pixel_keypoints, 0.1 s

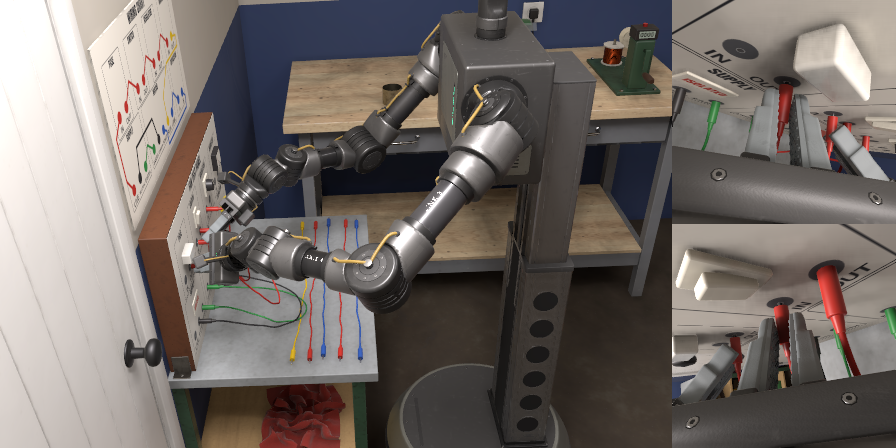R -302 33 1642, -66 74 -13, 3 20 98, 11. L -305 92 1551, -67 19 72, -4 -97 22, 11. Base. Camera 1128, -5 -84 -54

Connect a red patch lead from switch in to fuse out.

R403466500368519503369522497 L389549501359554500359567501 B500500500
